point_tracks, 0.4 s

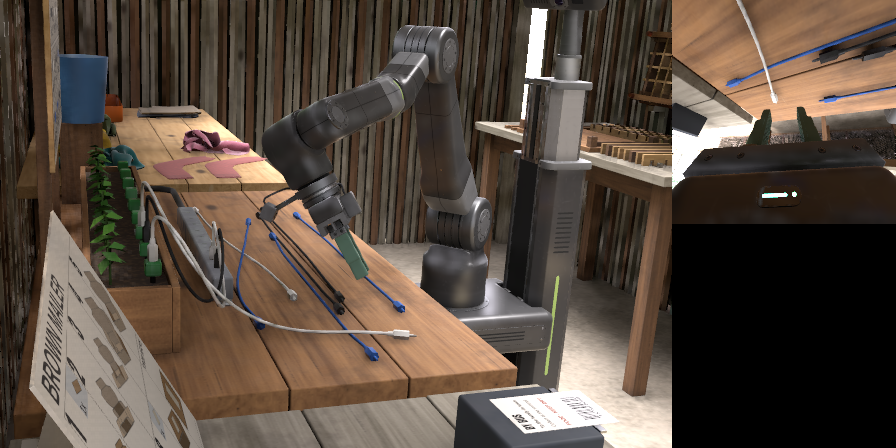R 37 69 1251, 47 88 5, 6 -9 99, 36. Base. Camera 1275, 5 -97 -25
0: (322.7, 199.6, 1.245)
1: (358.2, 270.0, 1.223)
2: (359.3, 264.9, 1.279)
base: (0.000, 0.000, 0.000)

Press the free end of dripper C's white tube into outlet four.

0: (319.8, 241.9, 1.201)
1: (373.4, 304.7, 1.192)
2: (372.9, 292.3, 1.247)
